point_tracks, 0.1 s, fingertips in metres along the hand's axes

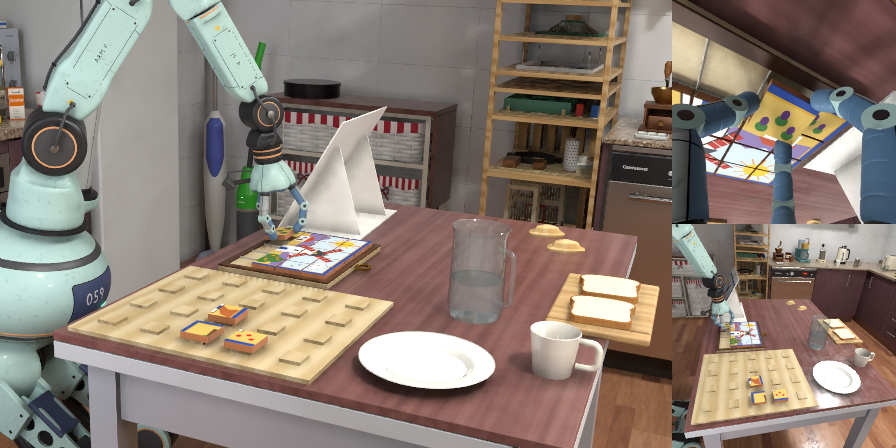R -119 10 1799, 13 94 30, 39 -33 86, 51, tips 0 -32 146, 30 17 146, -30 16 146. Base. Camera 527, 4 -96 -26
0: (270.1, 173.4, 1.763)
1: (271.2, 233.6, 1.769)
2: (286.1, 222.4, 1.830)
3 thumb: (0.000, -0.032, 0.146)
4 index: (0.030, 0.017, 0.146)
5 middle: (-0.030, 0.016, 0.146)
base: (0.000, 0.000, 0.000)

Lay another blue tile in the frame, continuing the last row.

0: (269.5, 176.3, 1.764)
1: (272.4, 235.2, 1.776)
2: (284.1, 226.2, 1.825)
3 thumb: (0.000, -0.029, 0.145)
4 index: (0.021, 0.014, 0.144)
5 middle: (-0.023, 0.014, 0.144)
